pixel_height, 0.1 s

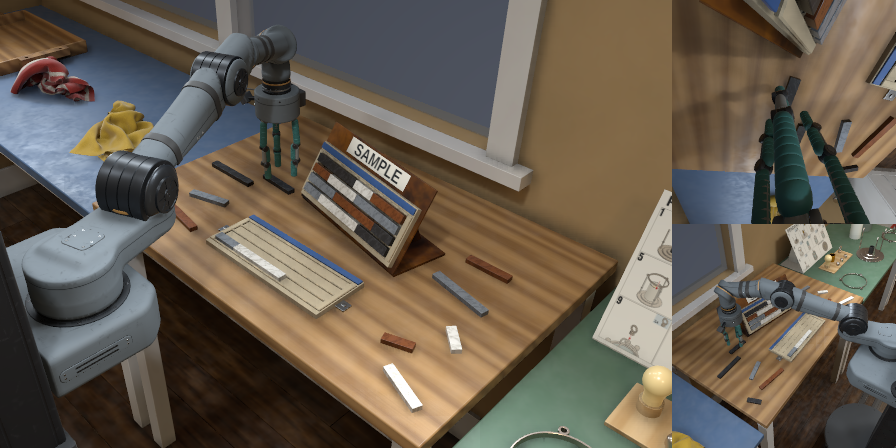R -122 829 1436, 0 100 -1, 21 -1 -98, 54. Base. Camera 875, 1 57 82, 100 -1 0

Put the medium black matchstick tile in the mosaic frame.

R279167046500500500500
